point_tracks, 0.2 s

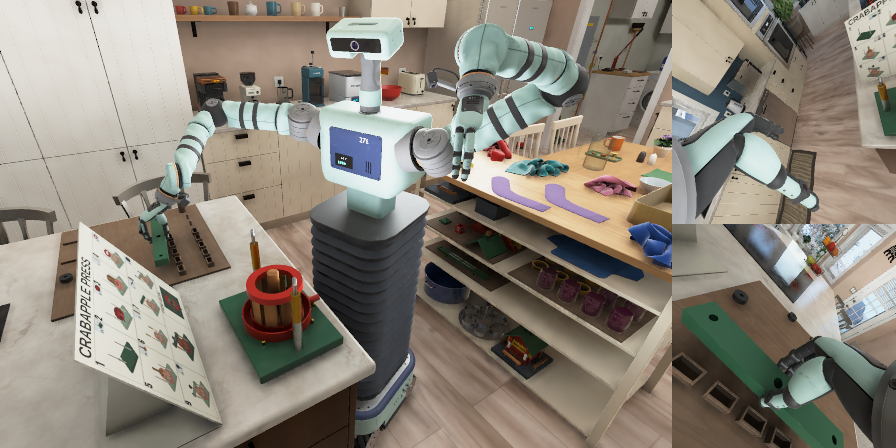R -543 39 1100, -1 87 49, -88 23 -41, 31, tips 14 13 107, 20 57 108, 2 56 108. L 215 -107 641, -1 87 49, 24 -48 84, 81, tips 13 10 103, 18 -89 104, 3 -90 105. Base. Camera 644, 1 -87 -49
0: (145.8, 200.3, 1.041)
1: (164.8, 233.9, 1.111)
2: (146.6, 238.0, 1.090)
3: (0.014, 0.013, 0.107)
4: (0.020, 0.057, 0.108)
5: (0.002, 0.056, 0.108)
10: (469.7, 91.3, 0.582)
11: (455.8, 153.6, 0.684)
12: (458.0, 172.8, 0.599)
13: (0.013, 0.010, 0.103)
14: (0.018, -0.089, 0.104)
15: (0.003, -0.090, 0.105)
base: (0.000, 0.000, 0.000)

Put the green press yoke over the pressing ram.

0: (149.1, 190.4, 1.003)
1: (165.8, 226.5, 1.069)
2: (152.7, 229.4, 1.054)
3: (0.014, 0.030, 0.105)
4: (0.019, 0.048, 0.106)
5: (0.003, 0.045, 0.104)
10: (470.7, 91.5, 0.582)
11: (456.5, 153.8, 0.684)
12: (458.9, 173.0, 0.599)
base: (0.000, 0.000, 0.001)
